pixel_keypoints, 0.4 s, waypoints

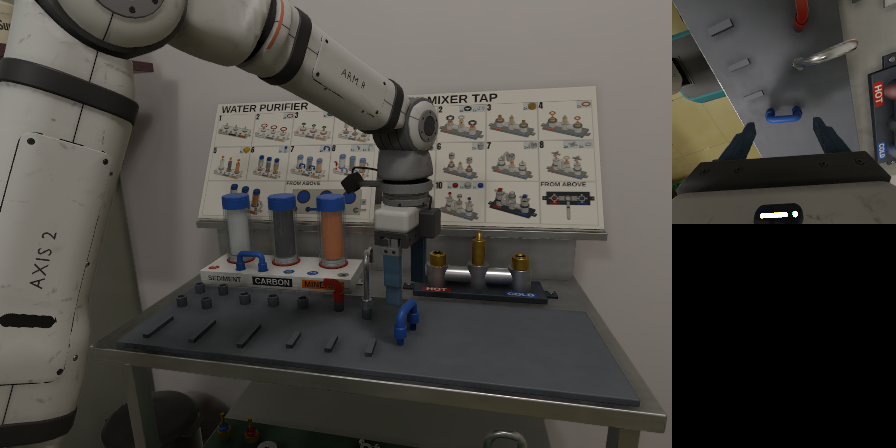R 102 87 638, 5 97 25, 50 -24 83, 82. Camera 343, -4 -97 -25

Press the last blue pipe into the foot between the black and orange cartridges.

R543470533555608500581570500
